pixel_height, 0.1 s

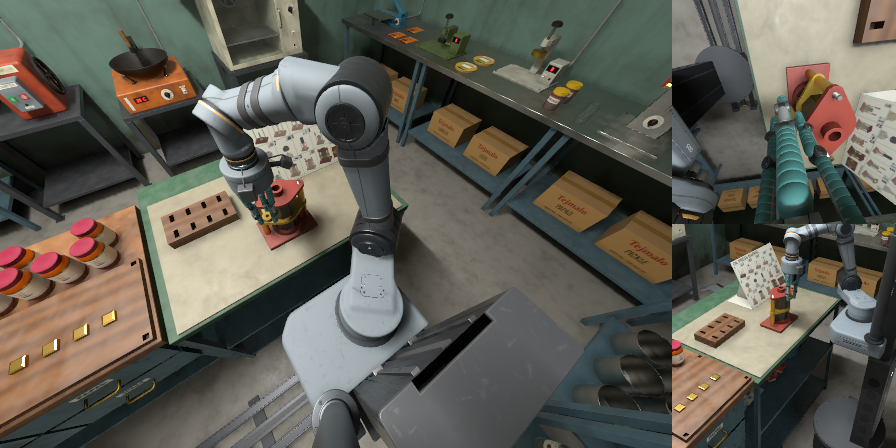R -194 514 370, 0 100 0, -94 0 34, 29. Base. Camera 747, 0 83 55, 100 0 0

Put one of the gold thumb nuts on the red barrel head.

R251201260501472500491 B500500500
